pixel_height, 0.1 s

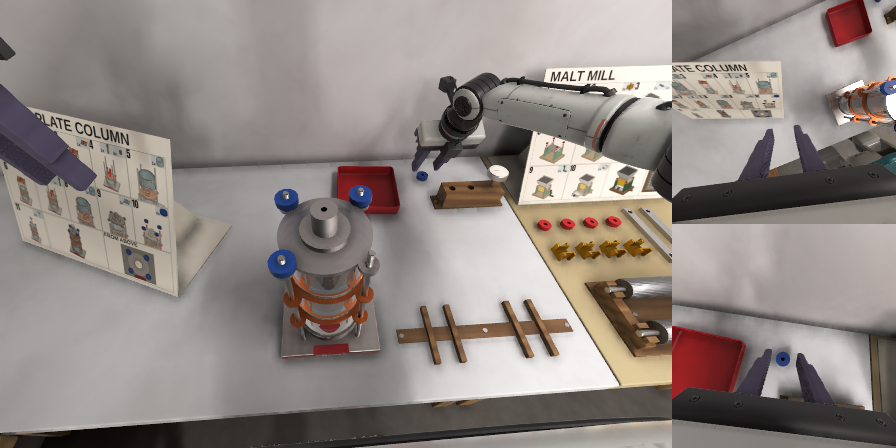R 234 472 580, -3 91 42, 100 0 7, 46. L -301 204 236, 3 99 14, 98 0 -19, 37. Base. Head -4 51. Camera 522, 0 78 63, 100 0 0

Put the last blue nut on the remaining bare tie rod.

R424168038 L059172319500500500500 B500500500
